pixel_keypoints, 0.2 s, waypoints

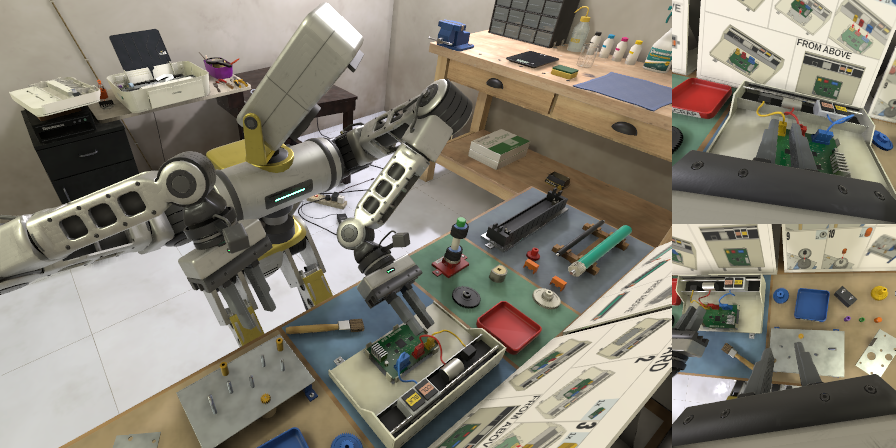R -113 125 589, 36 88 32, -62 48 -62, 30. L 153 179 736, 55 76 -35, -80 36 -48, 17. Base. Camera 1503, 1 -78 -62

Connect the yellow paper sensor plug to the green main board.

R383520500 L543562503
